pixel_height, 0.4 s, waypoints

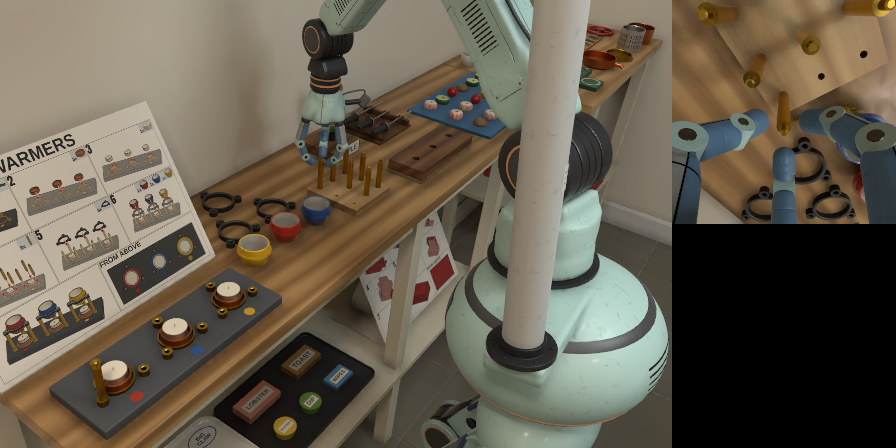R 7 645 1215, 0 100 -2, -10 -2 -99, 27, tips 0 -21 147, 18 11 147, -19 11 146. Base. Camera 737, 3 55 83, 100 -6 0

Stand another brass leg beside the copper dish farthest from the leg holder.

R320164073500500500499t500500500i500500499m500500500 B500500500
